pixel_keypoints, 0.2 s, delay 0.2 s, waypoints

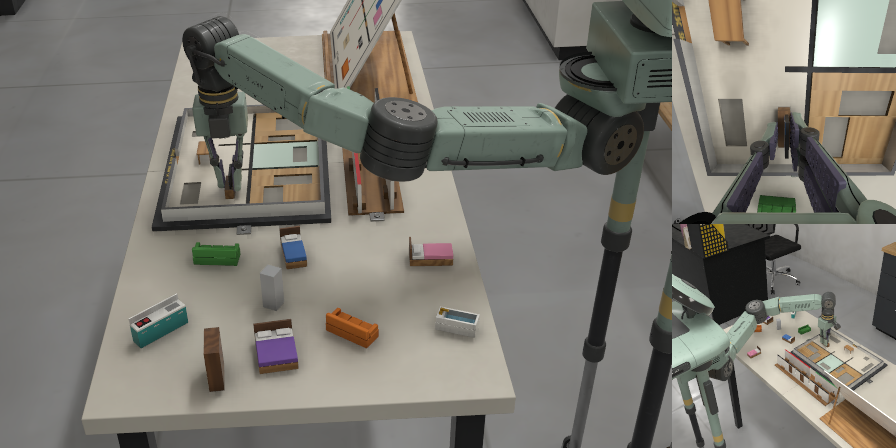R -185 -82 1536, 4 83 56, 100 -6 1, 14. Camera 838, -3 -83 -56

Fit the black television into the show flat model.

R387336501385430501402429501
